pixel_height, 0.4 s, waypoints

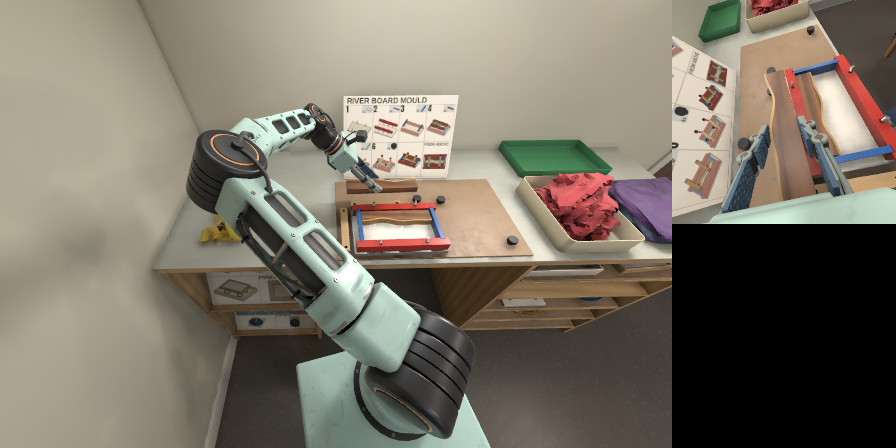R 121 533 617, 67 74 4, 6 0 -100, 47. Base. Camera 669, 0 77 64, 100 0 0

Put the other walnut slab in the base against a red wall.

R393212122500501499490 B500500500
